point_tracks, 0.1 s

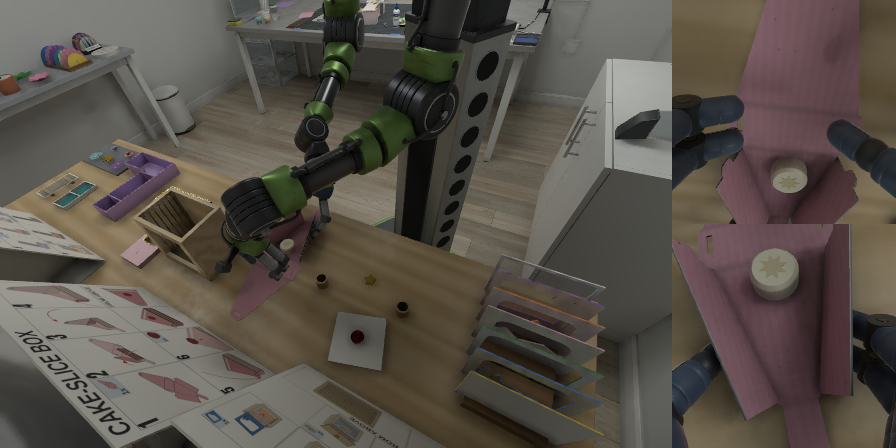R -87 7 777, -35 92 18, -79 -40 47, 63, tips 0 -39 146, 12 41 147, -12 40 147. L -158 97 672, 15 64 76, -86 -29 42, 50, tips 0 35 133, 12 -32 133, -12 -32 133. Base. Camera 593, -10 -67 -74
0: (317.4, 181.6, 0.755)
1: (313.5, 232.2, 0.757)
2: (289.9, 219.3, 0.796)
3: (0.000, -0.039, 0.146)
4: (0.012, 0.041, 0.147)
5: (-0.012, 0.040, 0.147)
10: (243.5, 233.5, 0.581)
11: (252.4, 261.0, 0.686)
12: (276.4, 272.0, 0.657)
13: (0.000, 0.035, 0.133)
14: (0.012, -0.032, 0.133)
15: (-0.012, -0.032, 0.133)
base: (0.000, 0.000, 0.000)

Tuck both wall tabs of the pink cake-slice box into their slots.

0: (320.5, 178.4, 0.764)
1: (315.8, 228.0, 0.767)
2: (294.0, 216.3, 0.804)
3: (0.000, -0.037, 0.146)
4: (0.012, 0.038, 0.147)
5: (-0.012, 0.038, 0.147)
10: (232.2, 249.9, 0.554)
11: (244.9, 278.6, 0.656)
12: (269.5, 289.1, 0.625)
13: (0.000, 0.034, 0.133)
14: (0.012, -0.033, 0.134)
15: (-0.012, -0.033, 0.134)
